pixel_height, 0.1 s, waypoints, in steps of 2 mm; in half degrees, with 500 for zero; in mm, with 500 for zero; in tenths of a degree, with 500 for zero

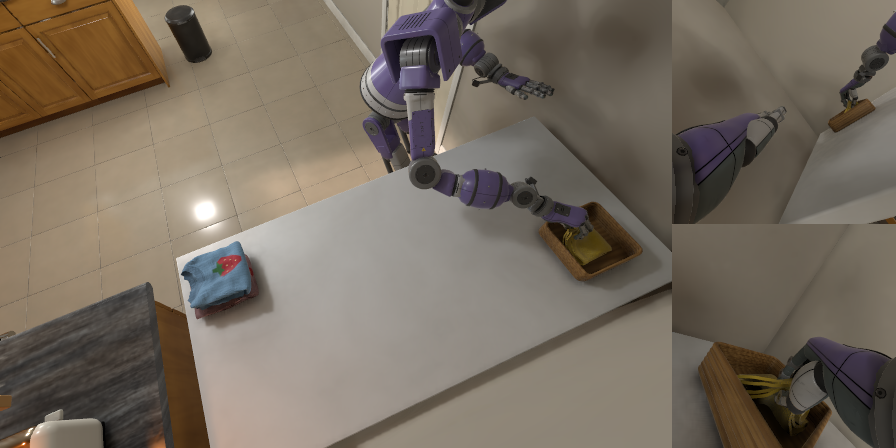R 653 968 461, 51 83 -23, 73 -56 -39, 6, tips 15 38 124, 22 58 126, 4 59 126, -12 53 122. L 628 956 977, 45 67 -59, -40 74 54, 29, tips 55 -104 74, 27 -144 97, 4 -153 102, -17 -145 97. Base. Camera 1833, -8 88 47, 100 9 0

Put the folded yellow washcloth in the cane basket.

R576229433501501500497t500499500i498499500m500499499r500506500 L523106438500500500499t500500500i500500500m501501501r500501501 B500500500
